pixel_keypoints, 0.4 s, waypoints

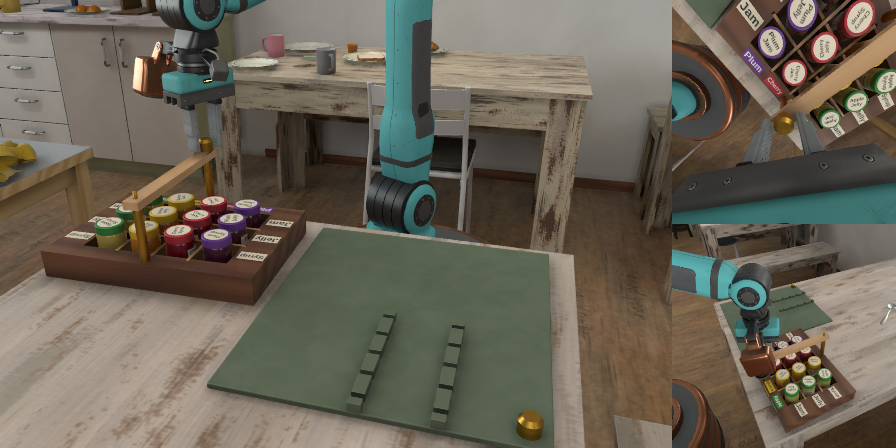R -223 -140 1048, 1 91 42, -67 32 -67, 34. Camera 467, -1 -91 -42

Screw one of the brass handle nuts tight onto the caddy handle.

R362270500367370504372383495
